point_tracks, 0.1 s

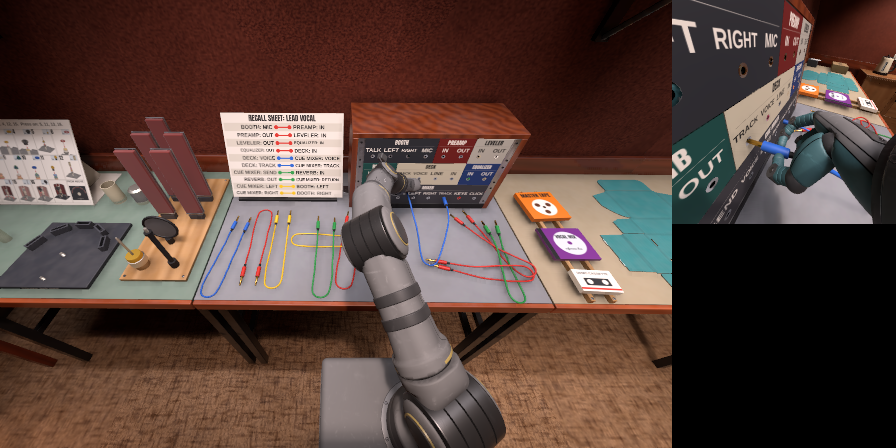R 229 -116 871, 2 8 100, 100 2 -2, 2, tips 16 27 90, 21 47 92, 5 37 53. Base. Head 0 49. Camera 710, 0 -66 -75
0: (414.6, 179.0, 0.751)
1: (400.9, 187.8, 0.871)
2: (407.7, 187.9, 0.871)
3: (0.016, 0.027, 0.090)
4: (0.021, 0.047, 0.092)
5: (0.005, 0.037, 0.053)
base: (0.000, 0.000, 0.000)
head: (-0.001, 0.851)

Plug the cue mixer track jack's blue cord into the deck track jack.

0: (413.3, 176.4, 0.758)
1: (400.2, 185.4, 0.878)
2: (406.2, 185.5, 0.877)
3: (0.016, 0.041, 0.084)
4: (0.018, 0.034, 0.084)
